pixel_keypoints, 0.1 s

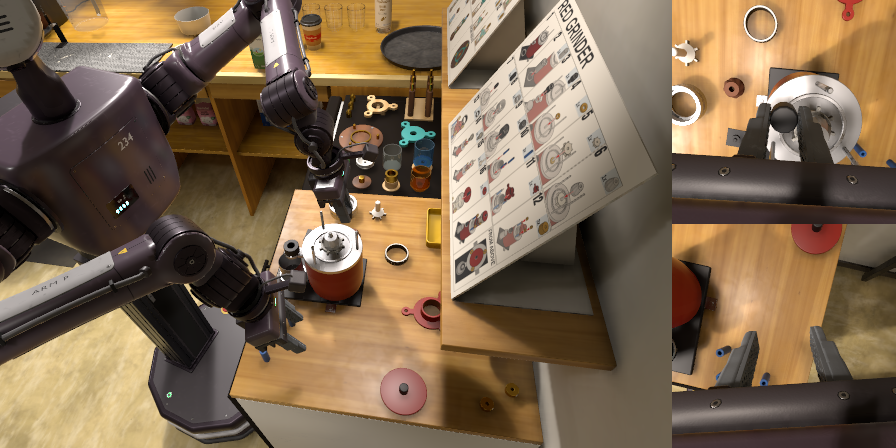R -68 187 717, 44 55 71, 14 74 -65, 47. L 21 -26 875, 28 65 71, -16 76 -63, 24. Base. Camera 856, -7 -65 -76

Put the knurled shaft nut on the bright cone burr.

R420617500 L478418461495488473497477456 B500500500
